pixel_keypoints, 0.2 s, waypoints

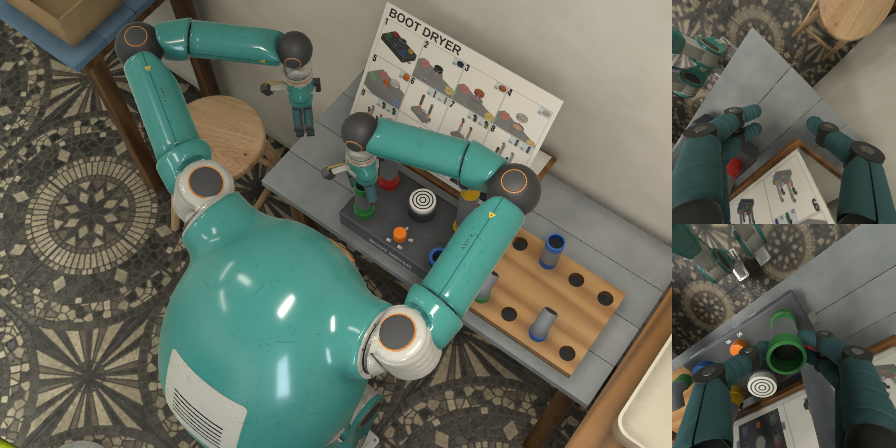R 57 -73 1759, 5 41 91, -37 -84 40, 28, tips 0 -22 144, 12 22 146, -12 23 146. L -67 -234 1853, 6 45 89, -2 -89 45, 50, tips 0 34 145, 12 -33 146, -12 -33 147. Base. Camera 1701, -6 -44 -89

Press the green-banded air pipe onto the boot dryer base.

R525406500531463499521431501t500498500i500502500m500502500 L464291500469319501469362499t500501500i500500500m500500500 B500500500
